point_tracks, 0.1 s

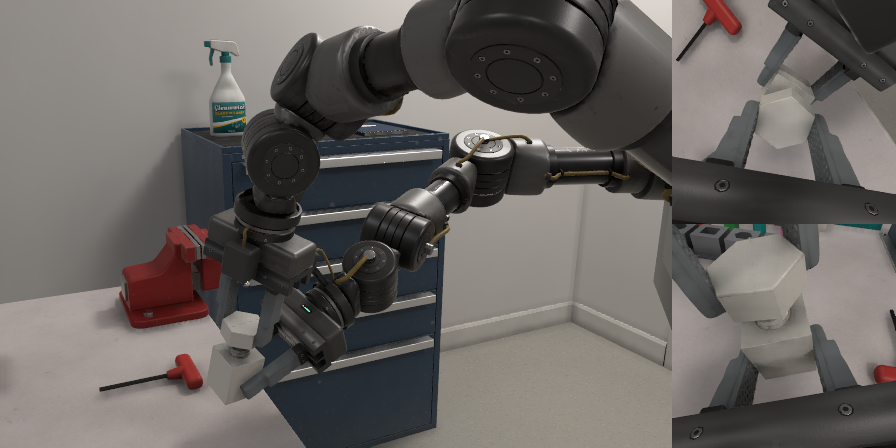R -114 176 755, -76 51 -39, -63 -45 64, 43. L -103 113 720, -23 89 40, 85 38 -36, 43. Camera 435, 0 -97 -26
0: (317.3, 314.3, 0.802)
1: (253.4, 388.5, 0.735)
2: (224.9, 356.5, 0.775)
10: (262.9, 229.0, 0.672)
11: (266.5, 335.3, 0.709)
12: (221.6, 310.8, 0.732)

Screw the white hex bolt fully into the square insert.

0: (317.4, 314.0, 0.802)
1: (251.2, 385.5, 0.737)
2: (227.1, 358.6, 0.771)
10: (262.7, 229.3, 0.671)
11: (271.5, 338.5, 0.706)
12: (216.6, 308.5, 0.734)
